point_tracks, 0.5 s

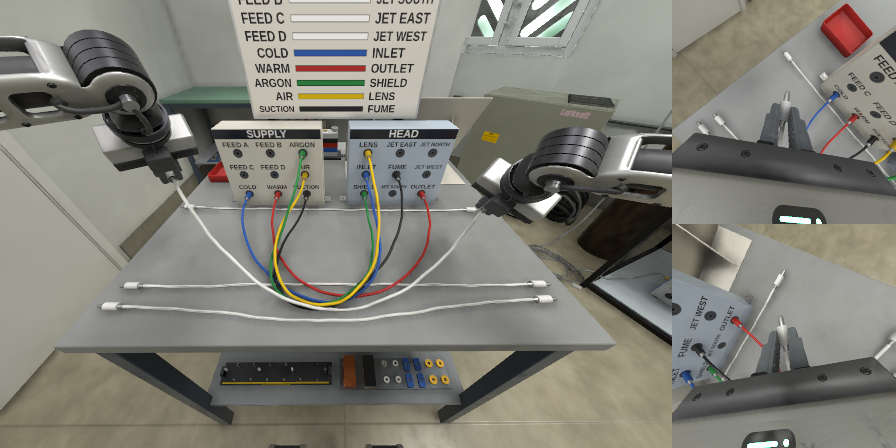R 323 -38 480, 18 20 96, 71 65 -27, 13. L -318 -95 430, -35 33 88, 80 -39 47, 13. Base. Head 0 40. Camera 405, 0 -76 -64
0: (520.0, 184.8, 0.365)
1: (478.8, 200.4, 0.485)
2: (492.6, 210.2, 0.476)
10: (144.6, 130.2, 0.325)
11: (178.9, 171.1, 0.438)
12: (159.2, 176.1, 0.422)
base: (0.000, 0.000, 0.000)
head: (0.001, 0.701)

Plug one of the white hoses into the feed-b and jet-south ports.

0: (481.0, 177.9, 0.420)
1: (438.2, 191.6, 0.537)
2: (444.9, 196.3, 0.538)
10: (201.4, 115.0, 0.363)
11: (229.6, 155.7, 0.479)
12: (219.6, 156.7, 0.474)
